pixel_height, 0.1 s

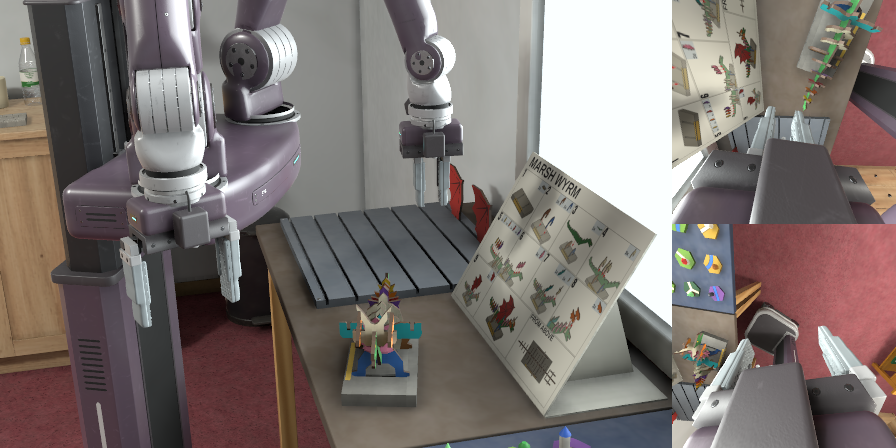R -181 432 931, 0 100 0, -85 0 -53, 94. L 135 492 1424, 0 100 -1, -100 0 -4, 26. Base. Camera 719, -1 35 94, 100 4 0

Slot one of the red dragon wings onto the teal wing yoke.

R186299288500500500500 L441185226502497500500 B500500500
